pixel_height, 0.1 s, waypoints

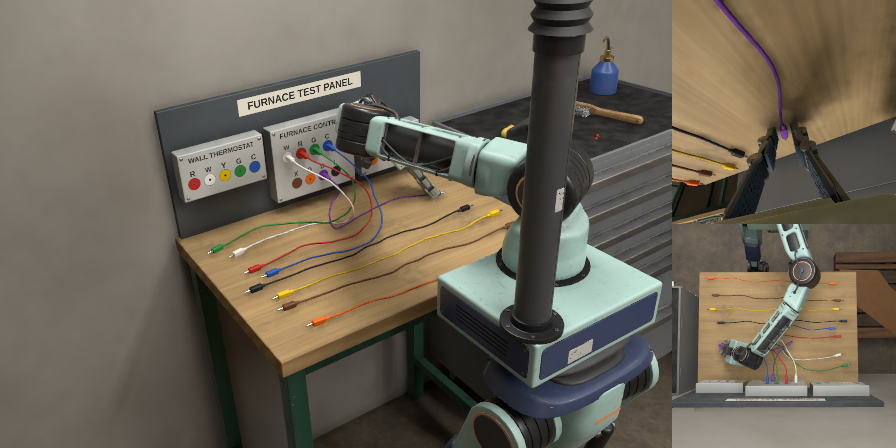R 192 760 1550, 55 82 15, -27 0 96, 24. Base. Camera 785, -3 48 88, 100 6 0

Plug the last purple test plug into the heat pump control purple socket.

R428188021500501501476 B500500500
